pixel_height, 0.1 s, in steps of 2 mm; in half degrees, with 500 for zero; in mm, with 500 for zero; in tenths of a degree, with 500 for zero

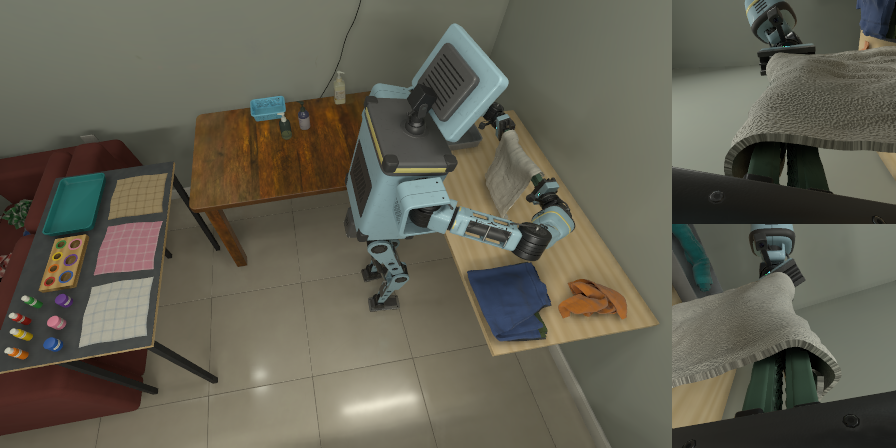R 754 1100 955, -15 -4 99, 7 -100 -3, 5. L 724 1104 1134, 15 -3 -99, 27 96 1, 7. Base. Camera 2207, -3 83 55, 100 4 0

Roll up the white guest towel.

R527174547499499506499 L507144545500500507498
